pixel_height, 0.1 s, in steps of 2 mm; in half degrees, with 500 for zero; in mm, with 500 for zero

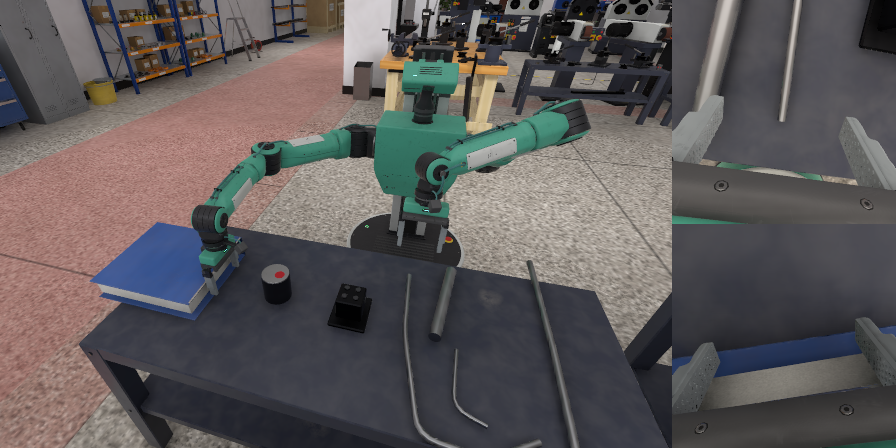R -329 706 736, 0 100 1, -27 1 -96, 110. L 227 569 717, -6 98 -20, -96 -1 27, 94. Camera 1317, 0 57 82, 100 0 0

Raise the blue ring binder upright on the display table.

R224275306500500500501 L420245373
